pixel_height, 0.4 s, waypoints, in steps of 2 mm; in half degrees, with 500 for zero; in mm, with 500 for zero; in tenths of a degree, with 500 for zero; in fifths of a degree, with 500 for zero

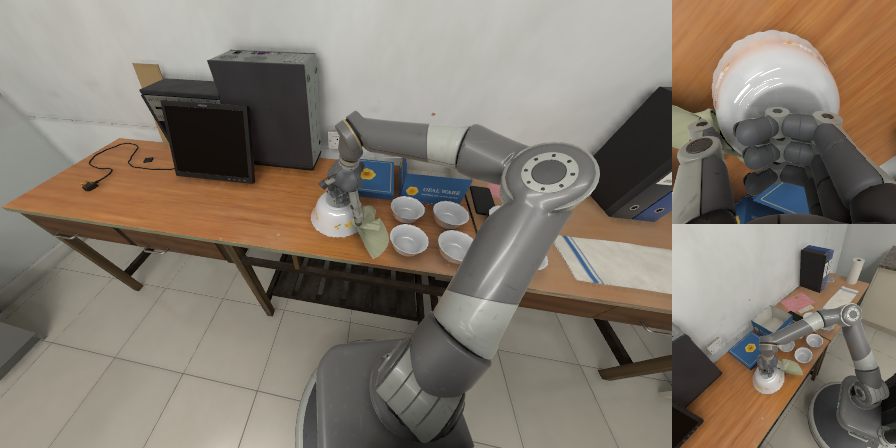R 19 544 602, -10 98 15, -57 -18 80, 50, tips 0 -99 173, 30 -27 114, 0 -25 119, -30 -26 116. Base. Head -5 48. Camera 1362, 0 74 67, 100 0 0

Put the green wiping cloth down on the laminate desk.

R338204404501580502487t500507503i500500500m500502507r500500500 B500500500
